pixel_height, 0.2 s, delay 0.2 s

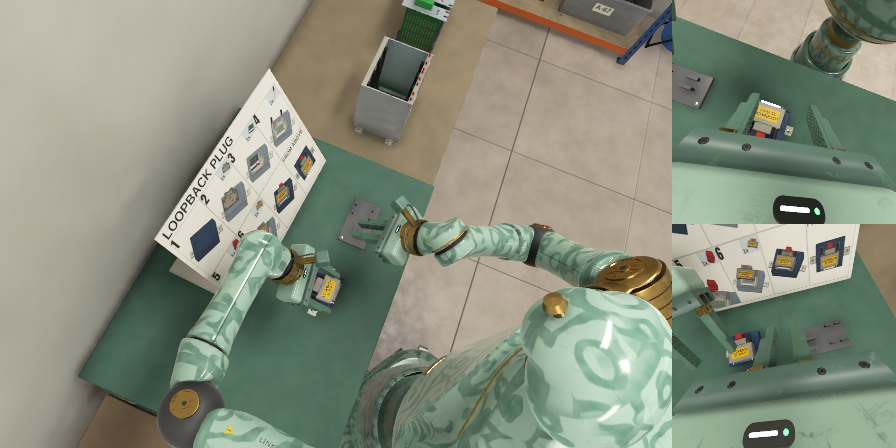R 137 932 361, -68 66 33, 44 -1 90, 19. L 72 974 238, 65 74 -15, -24 2 -97, 66. Base. Camera 1075, 8 93 37, 100 -9 0

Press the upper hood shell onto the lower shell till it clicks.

R361229142 L326316137499478485500 B500500500
